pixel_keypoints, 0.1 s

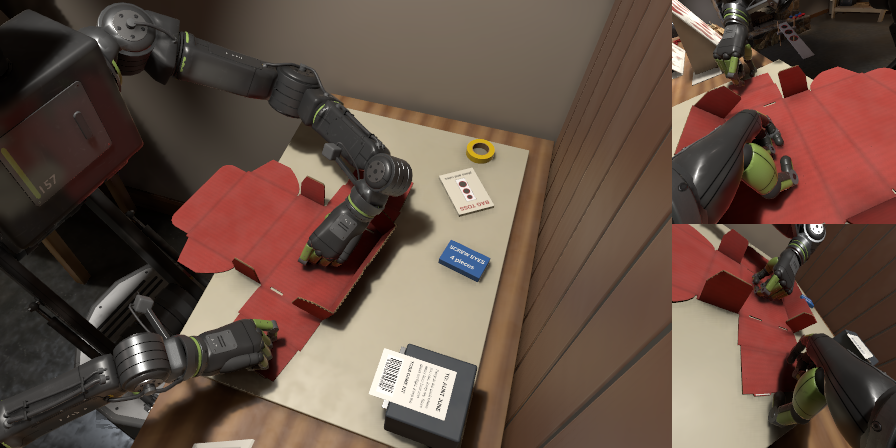R -141 219 932, 21 49 85, 85 -52 8, 29, tips 16 16 107, 16 77 107, 6 43 74, -10 40 66, -21 39 59. L -43 47 1058, -32 34 88, 55 -69 47, 7, tips 19 -30 104, 18 -62 105, 6 -43 72, -10 -41 65, -21 -39 58. Base. Camera 895, -3 -58 -81

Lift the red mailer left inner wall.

R392652499407695500429675499t502502499i500500500m500500500r500500500l500500500 L496508510481529510472547508t498503503i499496503m500500500r500500500l500500500 B500500500
